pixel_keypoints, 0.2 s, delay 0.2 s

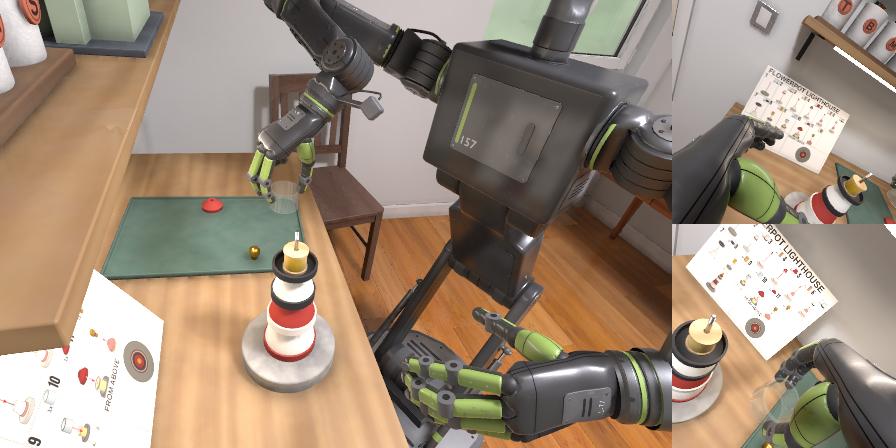R -89 -57 647, -13 79 60, -85 23 -48, 44, tips 14 14 125, 24 73 125, 6 73 125, -10 42 56, -22 42 51. L 120 121 399, -63 -18 75, 76 -31 57, 96, tips 15 12 123, 21 -106 124, 4 -106 125, -13 -107 122, -28 -104 102. Base. Camera 625, 12 -80 -59

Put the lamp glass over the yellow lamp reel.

R458324382463431398440447391t501516498i499493498m500492498r500500500l501499500 L741765500 B500500500
